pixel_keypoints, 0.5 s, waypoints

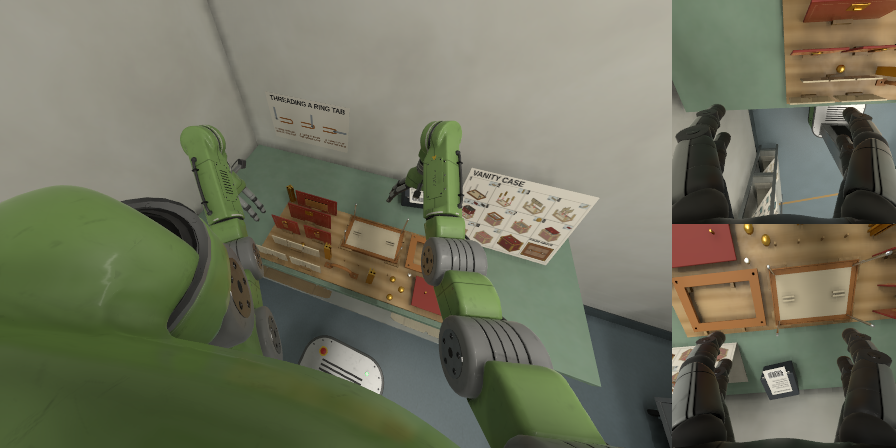R 258 -73 762, 0 55 84, -91 -34 22, 126, tips 18 -74 147, 18 74 147, -18 74 147, -18 -74 147. L -319 -59 753, 0 55 84, 91 34 -22, 126, tips 18 74 147, 18 -74 147, -18 -74 147, -18 74 147. Base. Head 24 57. Camera 868, 0 -54 -84

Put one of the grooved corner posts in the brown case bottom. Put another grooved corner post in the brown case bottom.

R587430492597478493554457494r500500500 L389436491422484492386463493 B526535541
